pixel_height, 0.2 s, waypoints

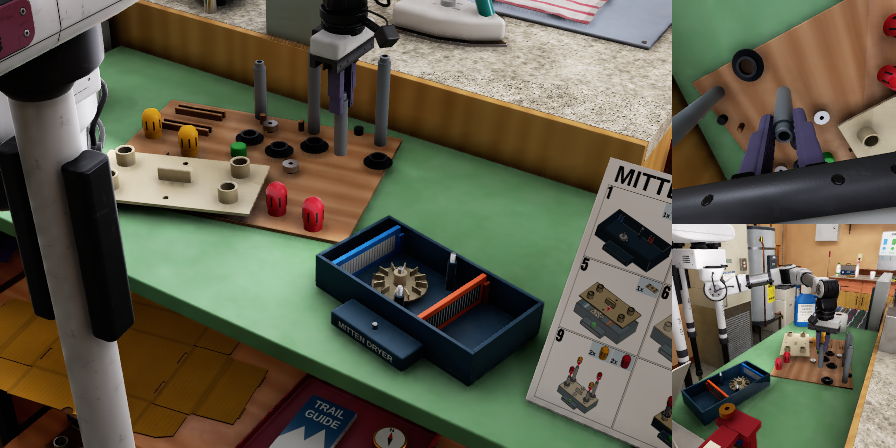R 21 643 1279, 0 100 1, -51 0 -86, 20. Base. Camera 768, 1 56 83, 100 -2 0

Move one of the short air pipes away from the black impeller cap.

R340103122500500500481 B500500500
